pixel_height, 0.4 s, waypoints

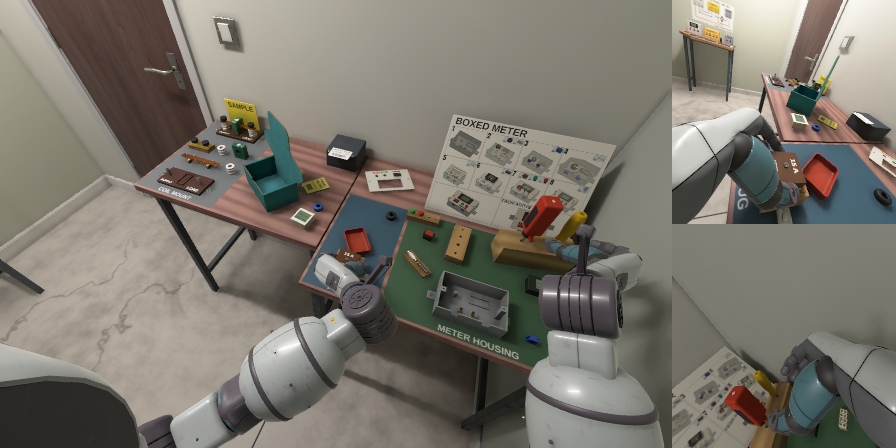R 489 496 374, 13 53 84, 99 1 -17, 62, tips 21 16 153, 30 99 155, 6 99 154. L 26 668 457, 29 66 69, 93 -2 -37, 34, tips 22 -21 153, 21 -94 154, 9 -55 79. Camera 726, 0 75 66, 100 0 0

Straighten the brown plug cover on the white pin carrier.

R574246230500500500499t500500500m500500500 L345261056506501497485t501487498i501512498m500500500
